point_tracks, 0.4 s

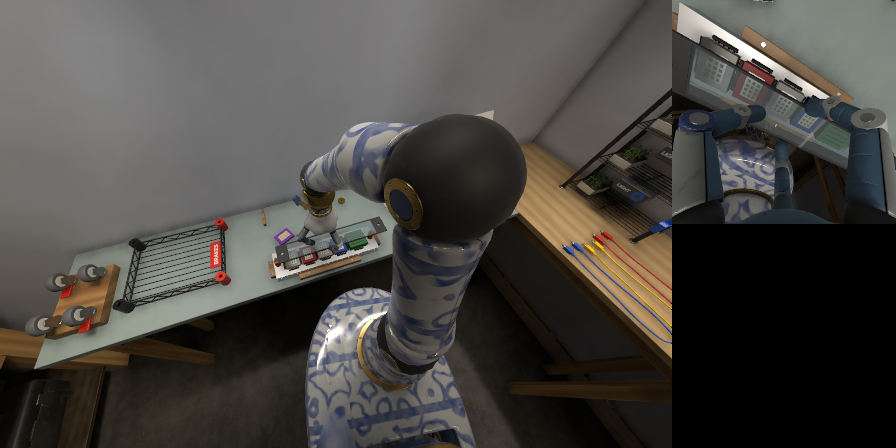R -40 48 675, -1 58 82, 94 -27 20, 53, tips 0 -31 139, 33 15 141, -33 15 141. Base. Camera 673, 0 -58 -81
0: (319.9, 214.8, 0.577)
1: (310.2, 242.4, 0.668)
2: (333.3, 235.5, 0.682)
3: (0.000, -0.031, 0.139)
4: (0.033, 0.015, 0.141)
5: (-0.033, 0.015, 0.141)
base: (0.000, 0.000, 0.000)

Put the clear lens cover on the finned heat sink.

0: (310.6, 217.1, 0.573)
1: (304.2, 243.9, 0.664)
2: (322.8, 238.5, 0.676)
3: (0.000, -0.031, 0.140)
4: (0.023, 0.014, 0.138)
5: (-0.024, 0.014, 0.138)
